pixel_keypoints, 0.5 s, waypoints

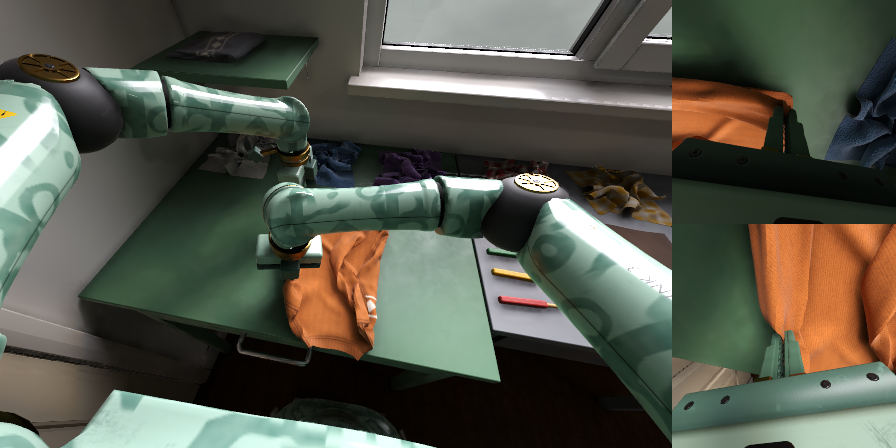R -101 106 500, -19 58 79, 98 1 22, 4. L -89 -73 616, 1 60 80, 21 -79 58, 4. Base. Head 8 52. Camera 1266, 0 -61 -79

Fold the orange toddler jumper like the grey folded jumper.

R477532481457571480465573479 L471400447478449463475463457 B500500500 E500499
